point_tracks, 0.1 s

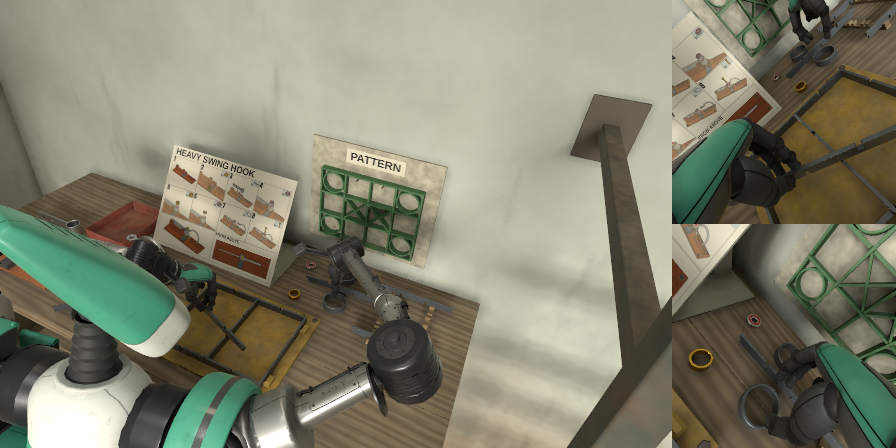R 1 158 1132, -9 82 57, 11 -56 82, 39, tips 15 20 125, 24 74 125, 6 74 125, -10 40 66, -21 39 60. L -308 189 1029, 0 83 56, -61 44 -66, 0, tips 13 -38 124, 28 -50 125, 4 -54 125, -9 -41 58, -20 -38 54. Base. Camera 851, 6 -82 -57
0: (339.7, 247.7, 1.064)
1: (334.1, 292.2, 1.107)
2: (336.6, 276.6, 1.156)
3: (0.015, 0.020, 0.125)
4: (0.024, 0.074, 0.125)
5: (0.006, 0.074, 0.125)
6: (-0.010, 0.040, 0.066)
7: (-0.021, 0.039, 0.060)
10: (194.7, 264.2, 0.962)
11: (200.2, 306.3, 1.023)
12: (207.1, 301.5, 1.036)
13: (0.013, -0.038, 0.124)
14: (0.028, -0.050, 0.125)
15: (0.004, -0.054, 0.125)
16: (-0.009, -0.041, 0.058)
17: (-0.020, -0.038, 0.054)
base: (0.000, 0.000, 0.000)

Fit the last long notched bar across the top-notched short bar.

0: (357.4, 245.3, 1.085)
1: (349.5, 288.6, 1.130)
2: (355.9, 274.4, 1.177)
5: (0.006, 0.075, 0.125)
7: (-0.021, 0.039, 0.059)
10: (201.1, 271.8, 0.952)
11: (207.2, 314.2, 1.012)
12: (212.9, 308.5, 1.026)
13: (0.020, -0.070, 0.108)
14: (0.020, -0.037, 0.118)
15: (0.005, -0.039, 0.116)
16: (-0.010, -0.041, 0.058)
17: (-0.020, -0.038, 0.055)
